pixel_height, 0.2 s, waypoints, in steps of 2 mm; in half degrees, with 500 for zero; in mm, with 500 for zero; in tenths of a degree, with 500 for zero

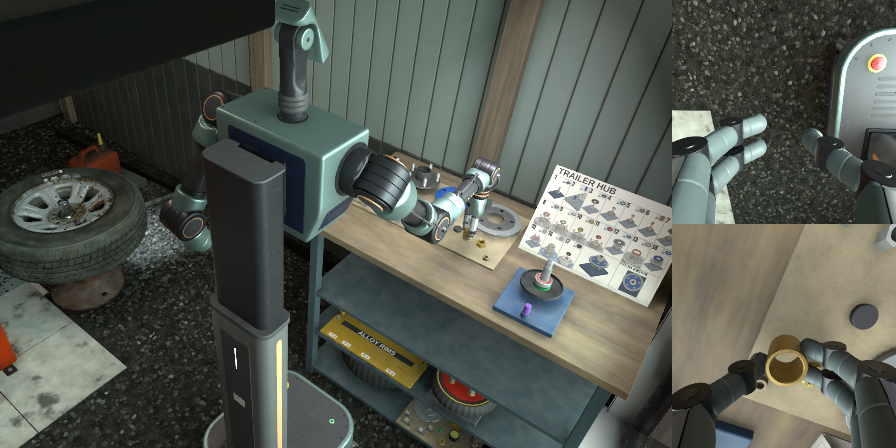R 498 1103 1395, 0 100 0, 15 0 99, 24, tips 0 -20 145, 12 21 147, -12 20 146. L -292 1435 1359, -11 99 6, 73 12 -67, 30, tips 0 24 145, 12 -23 147, -12 -23 147. Base. Camera 2028, 4 62 79, 100 -6 0

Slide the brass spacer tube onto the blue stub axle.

R481231476500506500485t500516494i500486496m500488496 L228300297500500500501t500500500i500500500m500500500 B500500500
